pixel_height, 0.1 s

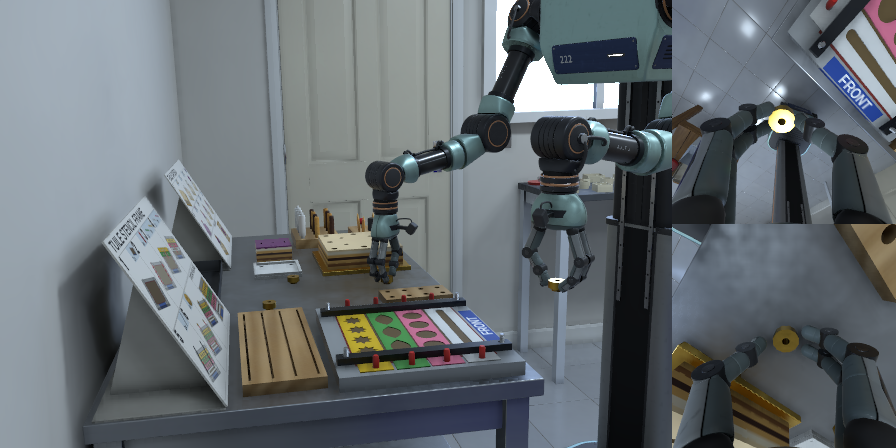R 108 425 1498, 1 100 0, -54 1 -84, 38, tips 0 -28 146, 12 27 146, -12 27 146. L 356 314 1035, 0 100 0, -73 0 69, 21, tips 0 19 145, 12 -18 146, -12 -19 146. Base. Camera 450, -1 20 98, 100 3 0

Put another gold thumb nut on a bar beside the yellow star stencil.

R386276015500500501501t500499500i500500500m500499500 L555278136500500500485t500487495i500510497m500512496
